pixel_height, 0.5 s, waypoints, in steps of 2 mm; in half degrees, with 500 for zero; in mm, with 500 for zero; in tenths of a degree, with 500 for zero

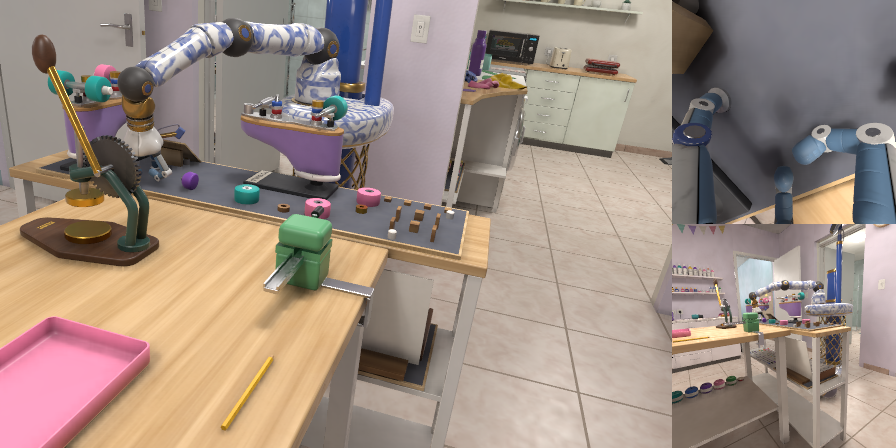R -423 461 1263, -1 97 24, 7 24 -97, 64, tips 0 -82 146, 16 9 108, -17 9 108. Base. Camera 1246, 4 39 92, 100 -10 0

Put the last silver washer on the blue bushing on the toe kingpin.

R146183392500500500499t500501500i500500500m501500501 B500500500
